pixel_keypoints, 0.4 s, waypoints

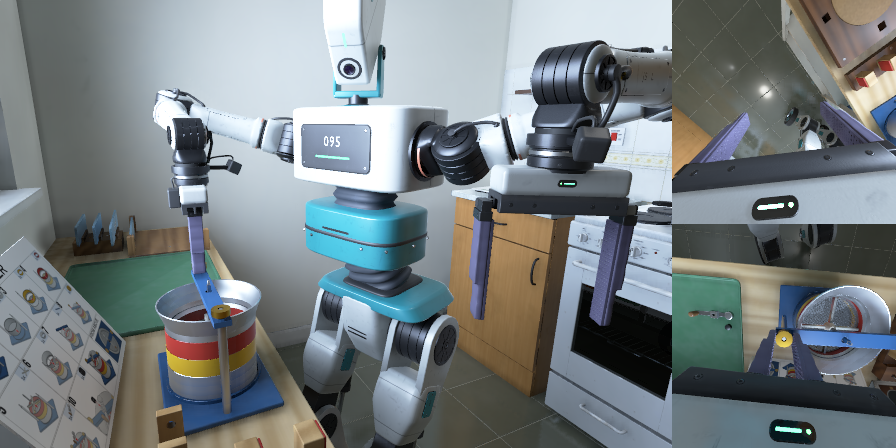R -281 82 828, -1 97 25, 37 23 -90, 29. L 238 100 476, -1 97 24, -100 -3 8, 128. Base. Camera 484, 1 -97 -24

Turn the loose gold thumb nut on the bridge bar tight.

R359473500371554495354563505 L714476500
